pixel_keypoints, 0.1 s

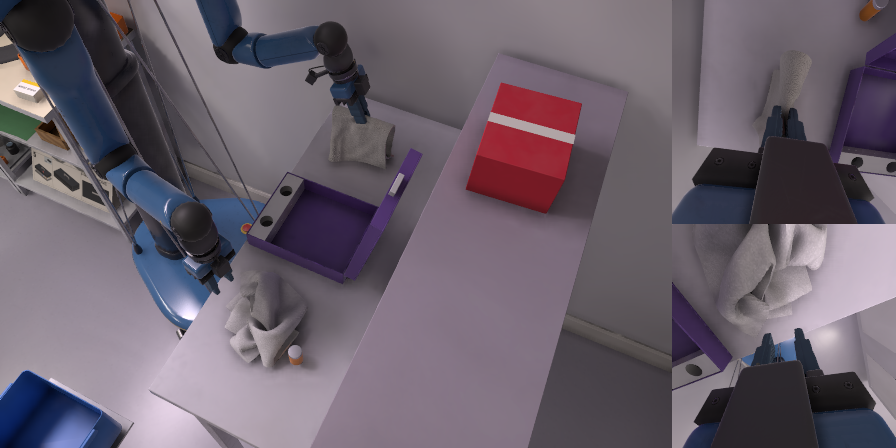R -253 125 1237, 8 58 81, -64 65 -41, 30. L 65 -268 1408, 34 63 69, -43 76 -48, 10. Base. Camera 1195, -1 -54 -84

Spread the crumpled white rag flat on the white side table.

R370539500 L508291474522355477526346475 B500500500
